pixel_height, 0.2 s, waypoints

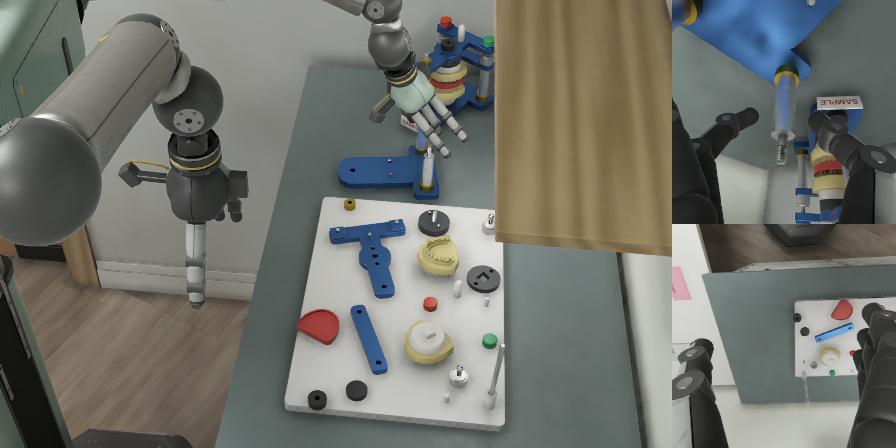R -163 844 823, 0 100 0, 9 0 100, 126, tips 0 -75 145, 23 74 147, 0 74 147, -23 74 147. L 167 1135 1452, 32 93 20, -60 3 80, 44, tips 0 31 145, 23 -97 134, 0 -30 146, -23 -98 134. Base. Camera 1223, 0 70 72, 100 0 0

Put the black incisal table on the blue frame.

R207250379500500500500 L422120095500500500502t500501500i500496497m500499500r500496496 B500500500
